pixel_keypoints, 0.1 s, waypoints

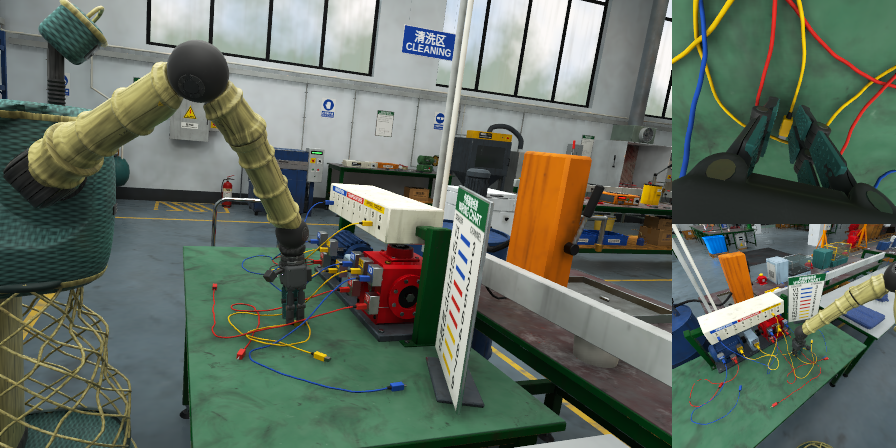R -117 246 1305, -1 97 23, -37 -21 91, 24. Base. Camera 533, 10 -98 -18

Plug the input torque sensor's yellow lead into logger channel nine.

R455571502 B500500501
